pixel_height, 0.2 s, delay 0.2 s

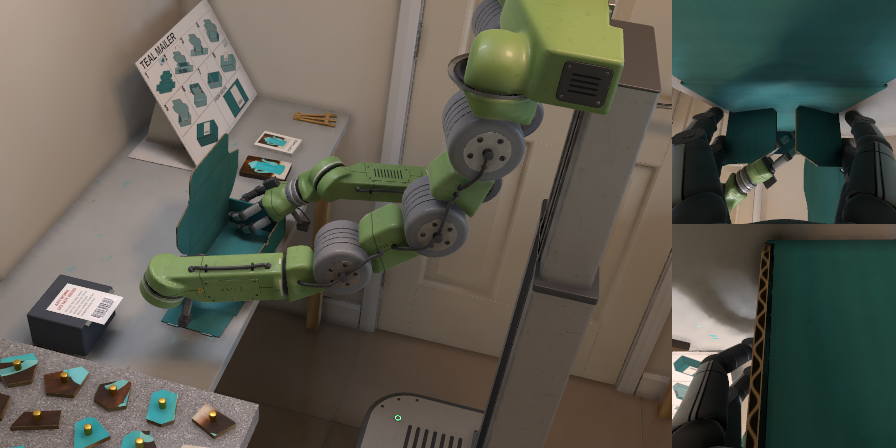R -127 1104 1462, -75 61 25, -29 3 -96, 24, tips 19 -21 146, 18 20 146, -18 20 146, -18 -21 147. L -159 1108 1248, 25 61 75, -95 0 31, 126, tips 18 76 145, 18 -76 145, -18 -75 145, -18 76 146. Base. Camera 1135, 5 61 79, 100 -7 0

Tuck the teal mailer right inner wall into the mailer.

R241213033503503504502t500500500i500502500m500501500r500500500 L215277026500500500500t500500500i500500500m500504502r500495501 B500500500
